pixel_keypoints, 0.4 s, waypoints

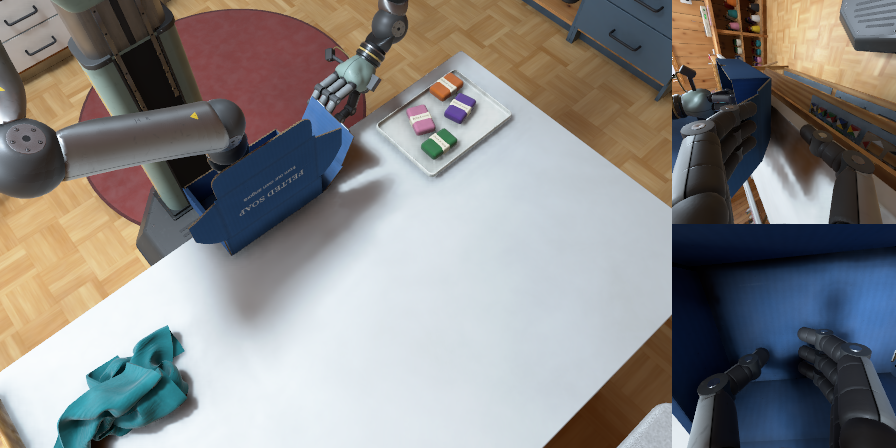R -176 -27 1162, 5 48 88, 78 -56 26, 33, tips 0 -26 145, 23 24 147, 0 24 147, -23 24 146. L -16 -229 1242, -56 81 19, 45 10 89, 51, tips 0 28 144, 23 -39 147, 0 -40 147, -23 -41 147. Base. Camera 1841, -4 -48 -88

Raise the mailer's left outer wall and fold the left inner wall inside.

R402435507406491507421475504t500504500i500497500m500498500r500499500 L511285476486362481468345468t500515502i500498499m500499499r500500499 B500499500
